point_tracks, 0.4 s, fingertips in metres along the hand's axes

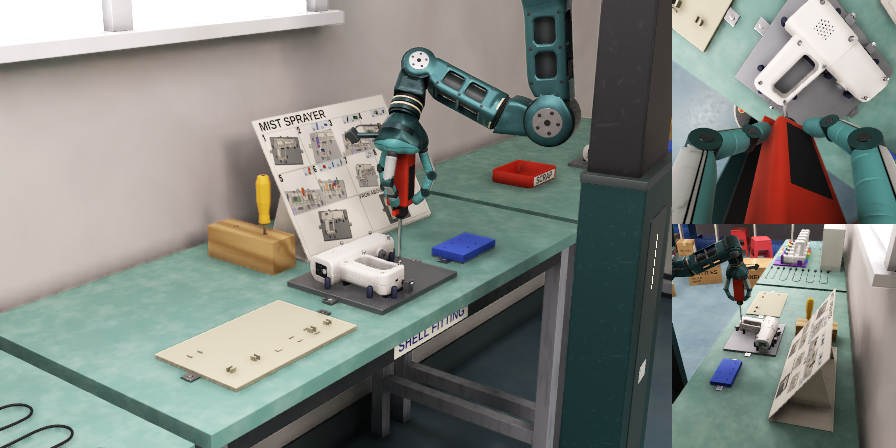R 121 -51 1734, 0 95 31, 47 -28 84, 38, tips 0 -23 150, 26 15 152, -25 15 152. Base. Camera 674, 0 -95 -30
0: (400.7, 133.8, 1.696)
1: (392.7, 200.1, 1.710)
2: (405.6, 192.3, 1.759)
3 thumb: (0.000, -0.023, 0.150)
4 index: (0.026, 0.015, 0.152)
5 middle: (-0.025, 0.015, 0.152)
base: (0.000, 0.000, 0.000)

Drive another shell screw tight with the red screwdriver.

0: (401.0, 137.4, 1.699)
1: (394.6, 202.5, 1.718)
2: (404.3, 196.6, 1.755)
3 thumb: (0.000, 0.002, 0.136)
4 index: (-0.011, -0.006, 0.128)
5 middle: (0.012, -0.006, 0.127)
